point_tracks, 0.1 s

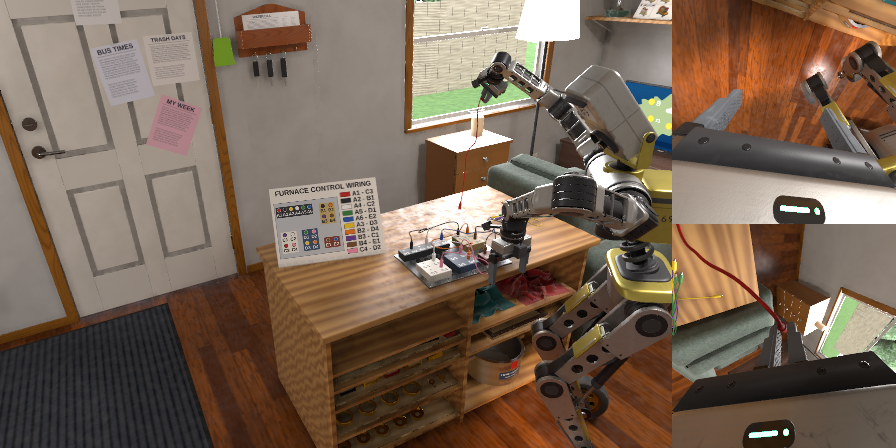R 602 -507 1997, 0 39 92, -60 -73 31, 11. L 509 148 1468, 5 89 45, 88 -25 40, 110. Base. Camera 990, -5 -89 -45
0: (492.7, 77.7, 1.887)
1: (486.7, 99.9, 1.993)
2: (481.4, 94.9, 2.002)
10: (511.0, 237.5, 1.414)
11: (522.4, 266.9, 1.494)
12: (489.7, 279.4, 1.442)
base: (0.000, 0.000, 0.000)

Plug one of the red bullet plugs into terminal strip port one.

0: (492.8, 77.7, 1.887)
1: (485.8, 99.0, 1.994)
2: (482.3, 95.7, 2.000)
